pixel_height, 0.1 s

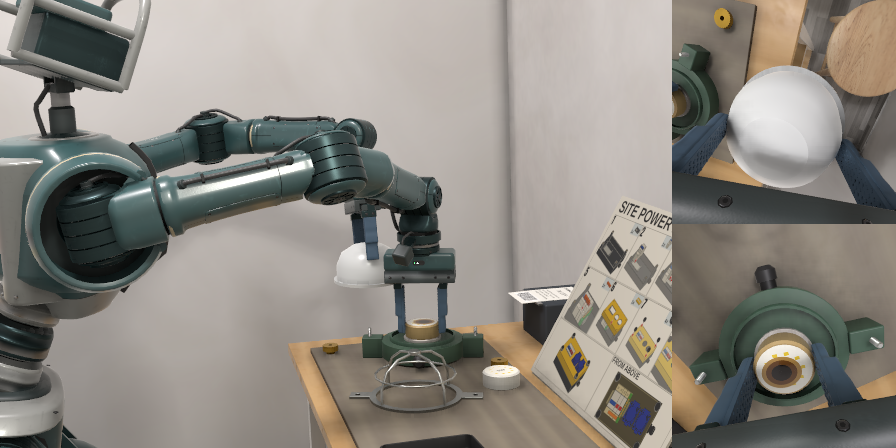R 113 483 1712, 0 100 0, -99 0 15, 53. L 33 404 1909, 4 98 -20, -16 21 97, 104. Base. Camera 545, -1 18 98, 100 5 0

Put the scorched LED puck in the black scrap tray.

R421312081500500500487 L366252141500500500490
